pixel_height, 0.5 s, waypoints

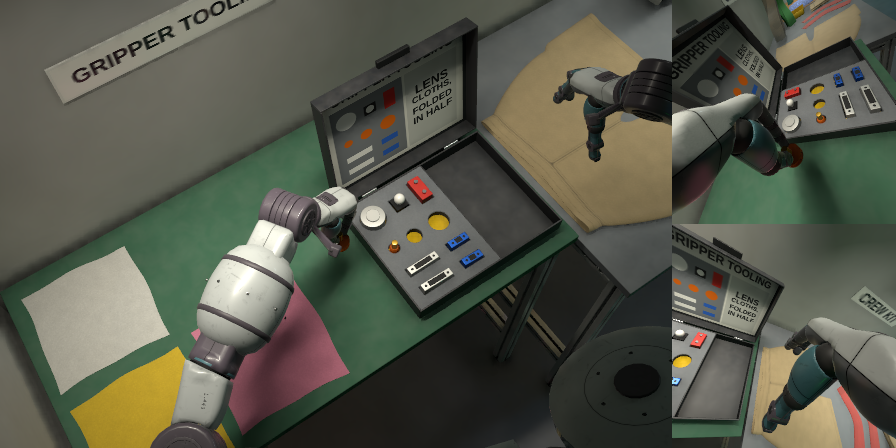R 416 1162 866, 0 100 0, -27 0 96, 119, tips 21 -14 152, 30 130 154, 6 130 155. L -52 1365 748, -1 100 -1, -56 -1 -83, 0, tips 21 -44 153, 25 -73 155, 9 -55 79. Base. Camera 1490, -4 87 49, 100 4 0

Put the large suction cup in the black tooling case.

R578122328 L424210124500488500500t501491498i501509497m500500500
